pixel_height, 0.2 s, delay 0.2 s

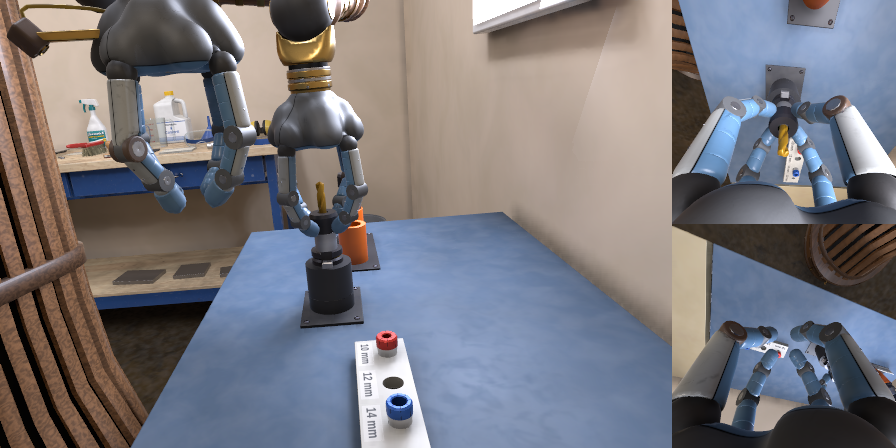R -148 88 466, 0 100 0, 42 0 91, 32, tips 0 -26 179, 26 0 179, 0 26 179, -26 0 178. L -34 191 678, 1 100 0, 65 0 76, 35, tips 0 27 178, 28 0 178, -1 -27 178, -26 0 178. Camera 330, -2 28 96, 100 9 0

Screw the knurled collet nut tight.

R191187242500500500501i500500500m500500500r500500500 L323218140501591500485t500481490i474502485m502530483r526498485
